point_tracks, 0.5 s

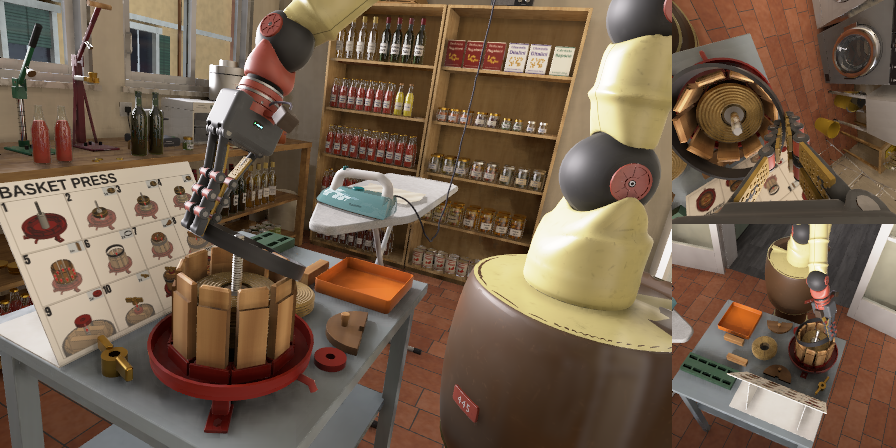R -185 -4 607, -41 91 -5, -58 -30 -76, 4. Base. Camera 460, 11 -95 -29
0: (237.4, 141.4, 0.613)
1: (207.8, 222.5, 0.616)
2: (193.5, 217.1, 0.598)
base: (0.000, 0.000, 0.000)

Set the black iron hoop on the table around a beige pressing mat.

0: (283.8, 112.9, 0.656)
1: (236.4, 176.7, 0.629)
2: (228.0, 167.3, 0.614)
